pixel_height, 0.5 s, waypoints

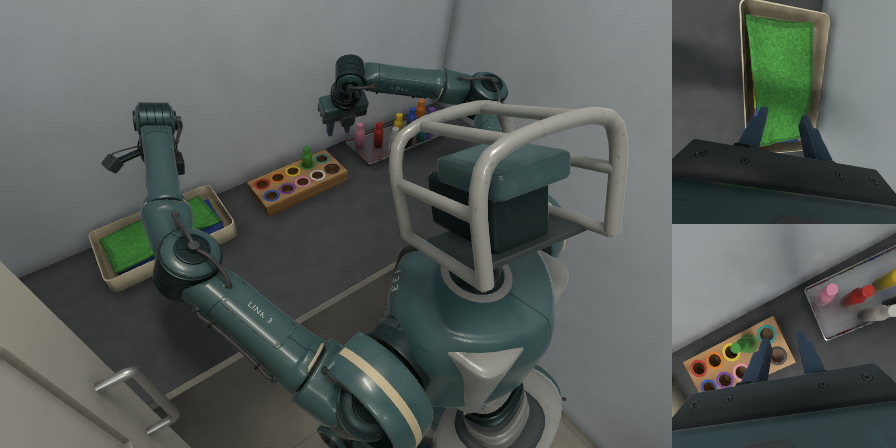R -4 646 908, -13 93 35, 94 0 33, 36. L -382 627 643, -27 96 6, -39 -16 91, 44. Base. Camera 781, -1 75 67, 100 2 0

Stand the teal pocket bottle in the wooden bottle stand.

R402111134500511500500 L162196154 B500500500
